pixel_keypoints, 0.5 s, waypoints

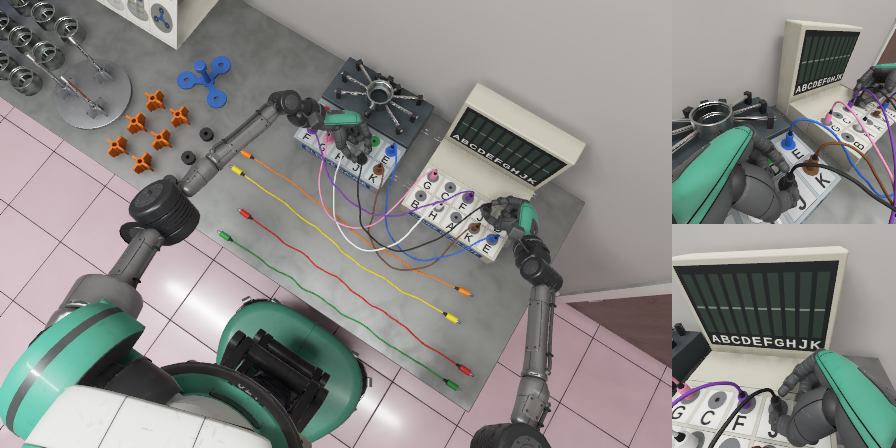R 357 -34 1012, -47 -24 85, 66 -74 16, 10, tips 15 29 124, 16 64 125, 6 44 72, -10 40 66, -22 39 59. L 57 -166 1041, 37 71 60, -82 56 -15, 9, tips 15 -29 124, 15 -64 125, 7 -43 74, -10 -40 66, -22 -39 59. Base. Camera 1877, 0 -22 -98

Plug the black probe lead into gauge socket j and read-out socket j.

R716500413667494432674482431t500500500i500501500m501500502r500500500l500500500 L495305423507377443515369443t500499500i500500500m500500500r500500500l501500500 B500500500
